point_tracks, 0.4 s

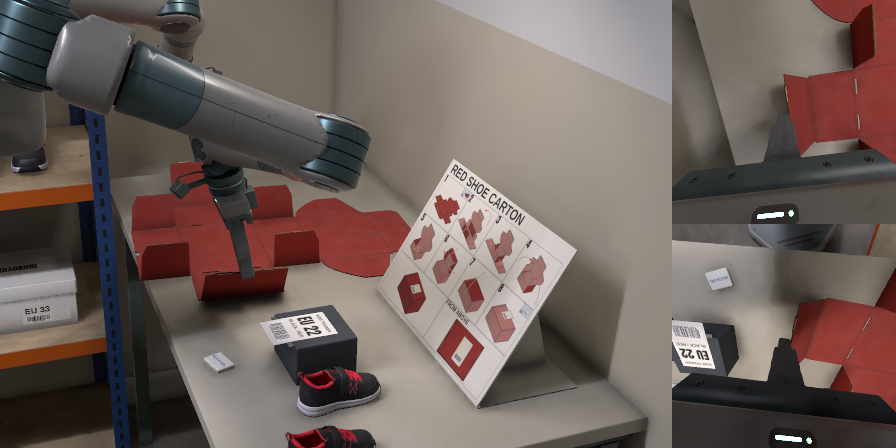R -165 86 1733, 16 89 43, -29 -37 88, 0. L -326 -157 2252, 16 86 49, 28 44 -85, 0. Base. Camera 898, 3 -91 -42
0: (232.1, 211.6, 1.681)
1: (246.9, 271.9, 1.724)
2: (244.7, 267.4, 1.741)
10: (187.3, 111.8, 2.193)
11: (199.7, 159.1, 2.243)
12: (198.5, 155.9, 2.260)
base: (0.000, 0.000, 0.000)

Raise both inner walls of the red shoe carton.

0: (244.9, 205.8, 1.697)
1: (243.1, 257.3, 1.769)
2: (241.1, 250.0, 1.783)
10: (198.5, 111.5, 2.189)
11: (203.3, 163.1, 2.196)
12: (202.0, 162.6, 2.215)
